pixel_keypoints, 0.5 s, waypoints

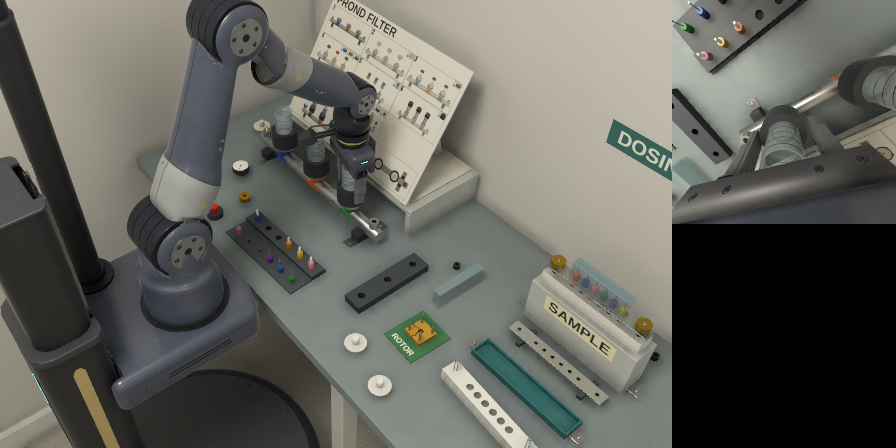R 31 -77 1485, 0 72 70, -42 -64 65, 66. Base. Camera 1892, -1 -71 -70

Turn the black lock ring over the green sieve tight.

R515374499519460502509428497 B500500500
